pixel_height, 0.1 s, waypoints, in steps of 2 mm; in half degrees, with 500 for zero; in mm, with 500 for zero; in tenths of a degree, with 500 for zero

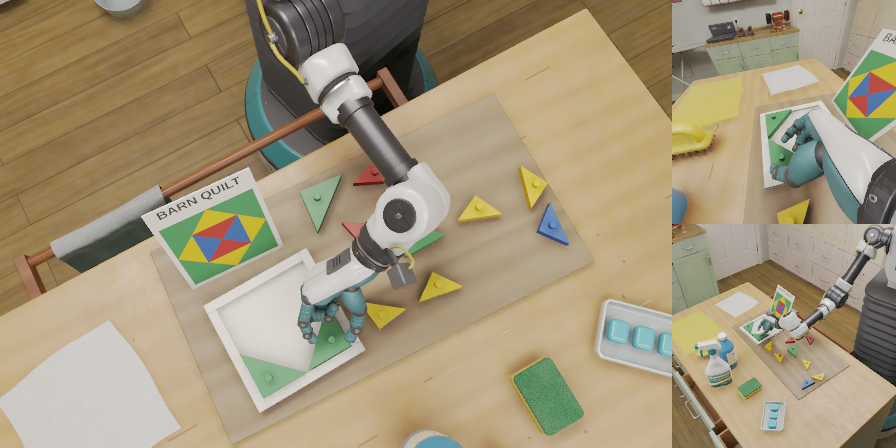R -8 909 71, 2 74 -68, -100 0 -3, 22, tips 15 21 124, 15 73 126, 6 43 74, -10 40 66, -22 40 58. Base. Camera 1850, 0 97 25, 100 0 0

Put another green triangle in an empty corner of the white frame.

R359297480503465500500t500500500i500500499m500500500r500499500l500499500 B500500500
